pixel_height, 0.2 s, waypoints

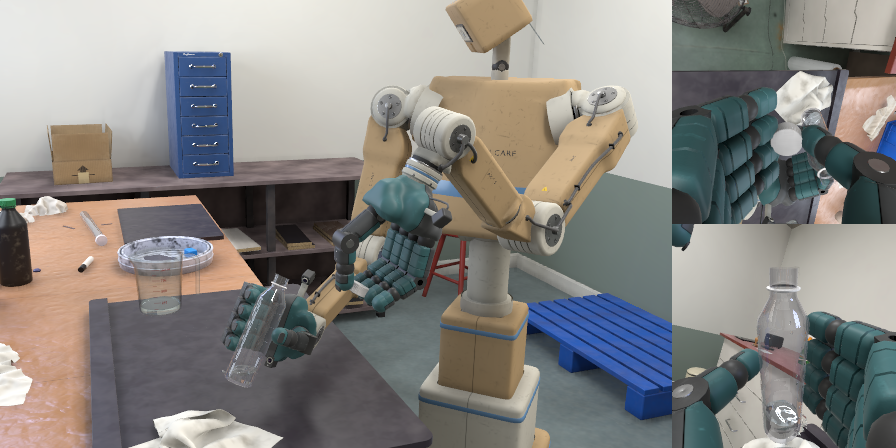R -118 457 1084, -22 -38 -90, -90 -27 33, 42, tips 0 -36 180, 43 32 183, 14 32 183, -14 32 183, -43 32 183. L 46 360 1035, -46 87 -17, -79 -49 -37, 22, tips 0 30 180, 43 -17 184, 14 -17 184, -14 -17 184, -43 -17 183. Camera 660, 0 25 97, 100 -1 0

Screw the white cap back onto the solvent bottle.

R284347182511493507485t500512497i500494499m500495499r500495499l500495499 L362282301500500500485t500487496i500506498m500507497r500507497l500506498
